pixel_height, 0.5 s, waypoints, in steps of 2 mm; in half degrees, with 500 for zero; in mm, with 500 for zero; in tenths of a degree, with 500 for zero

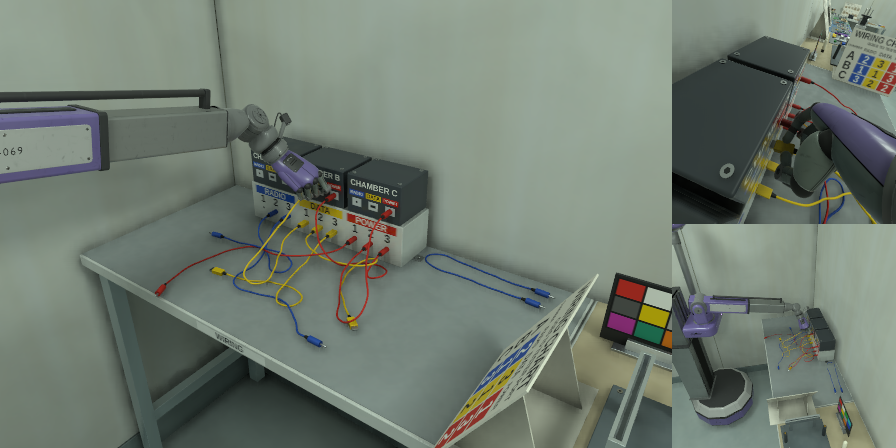R -62 532 1184, 19 90 40, 79 10 -61, 0, tips 13 36 103, 20 60 103, 7 33 70, -8 29 64, -17 31 57. Base. Camera 1423, -1 46 89, 100 2 0

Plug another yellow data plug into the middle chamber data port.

R312195444499499500501t505509495i501489494m500500501r499500499l501500500 B500500500
